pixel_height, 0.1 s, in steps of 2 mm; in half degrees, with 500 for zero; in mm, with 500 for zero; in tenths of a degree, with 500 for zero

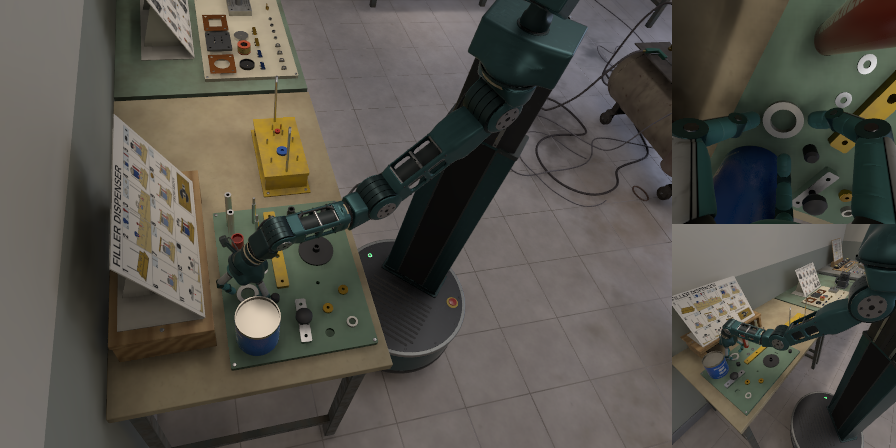R -77 1162 634, 0 100 0, 96 0 28, 62, tips 0 -40 146, 34 20 146, -34 20 146. Base. Camera 1974, 11 80 59, 99 -13 0

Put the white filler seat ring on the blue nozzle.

R247291397500500500499t500500500i500500500m500500500
